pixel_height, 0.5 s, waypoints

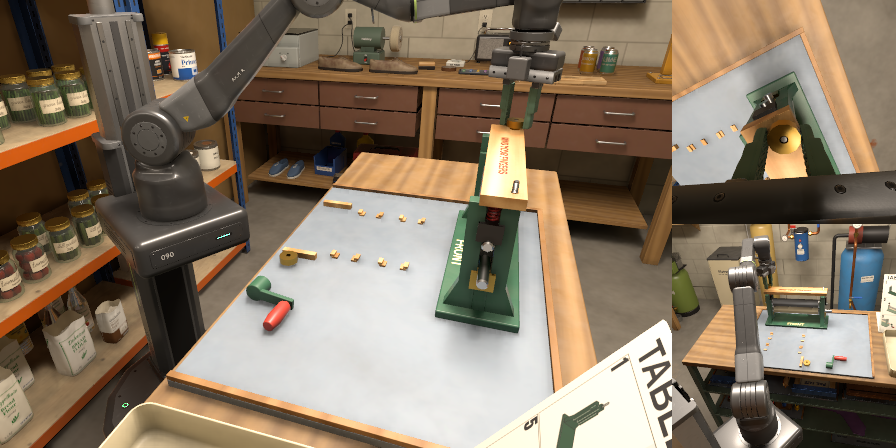R 327 232 835, 0 100 0, 77 0 -64, 32. Base. Camera 468, -1 47 88, 100 1 0

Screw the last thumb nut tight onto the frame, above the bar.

R516113246500501500514
